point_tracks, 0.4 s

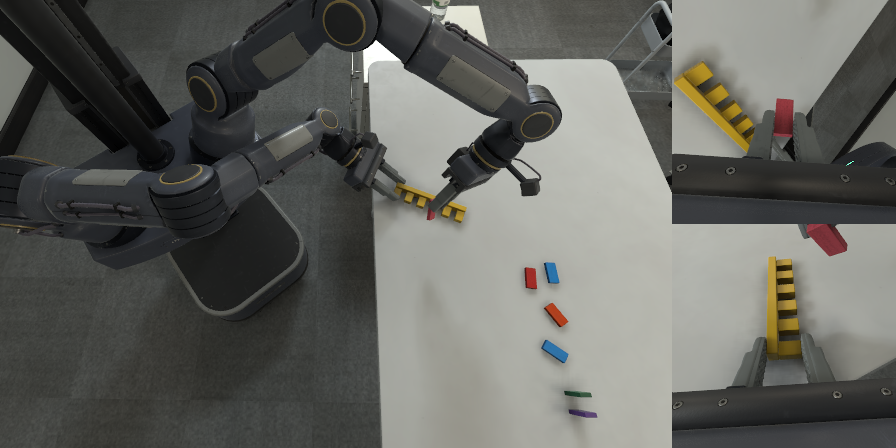R 141 -83 762, 78 52 34, -40 84 -36, 35. L 209 -41 662, -42 58 70, -72 26 -64, 19. Camera 688, -2 -39 -92
0: (356.2, 157.0, 0.720)
1: (399.2, 177.9, 0.771)
2: (391.3, 196.9, 0.752)
10: (481.4, 160.3, 0.578)
11: (433.1, 204.7, 0.649)
12: (443.0, 200.6, 0.674)

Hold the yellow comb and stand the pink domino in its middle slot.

0: (356.2, 157.3, 0.721)
1: (398.9, 178.7, 0.772)
2: (391.6, 196.3, 0.753)
10: (488.0, 161.4, 0.577)
11: (436.2, 198.5, 0.660)
12: (443.3, 190.9, 0.682)
